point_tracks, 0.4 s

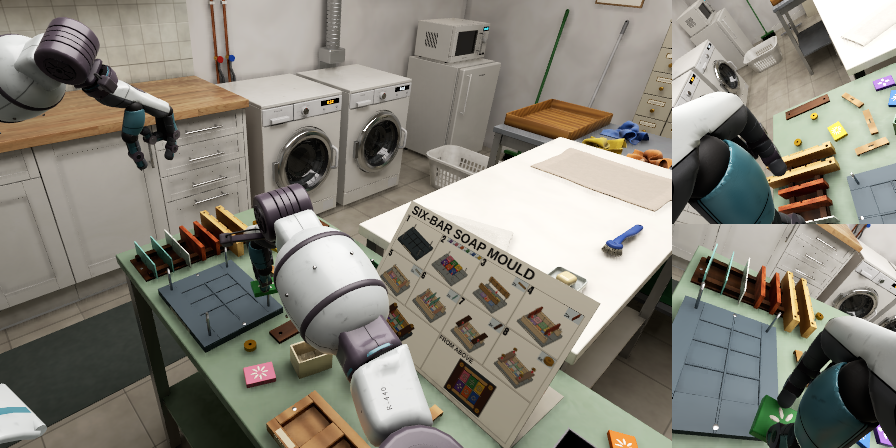R -156 115 947, -4 86 52, -35 -49 80, 8, tips 21 39 153, 24 80 155, 9 55 79. L -384 -144 949, -4 86 52, -56 41 -72, 27, tips 21 -25 153, 22 -91 155, 9 -54 93. Base. Camera 728, 4 -86 -52
0: (258.5, 229.4, 0.885)
1: (263.0, 281.4, 0.936)
2: (260.2, 273.6, 0.958)
3: (0.021, 0.039, 0.153)
4: (0.024, 0.080, 0.155)
5: (0.009, 0.055, 0.079)
10: (144.4, 98.8, 0.887)
11: (144.7, 158.6, 0.932)
12: (163.6, 152.0, 0.966)
13: (0.021, -0.025, 0.153)
14: (0.022, -0.091, 0.155)
15: (0.009, -0.054, 0.093)
base: (0.000, 0.000, 0.000)

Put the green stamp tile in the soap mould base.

0: (225.2, 220.5, 0.955)
1: (231.9, 267.8, 1.010)
2: (227.8, 263.5, 1.023)
3: (0.022, 0.049, 0.150)
4: (0.025, 0.069, 0.152)
10: (144.2, 98.6, 0.887)
11: (144.6, 158.3, 0.932)
12: (163.4, 151.8, 0.965)
15: (0.008, -0.054, 0.093)
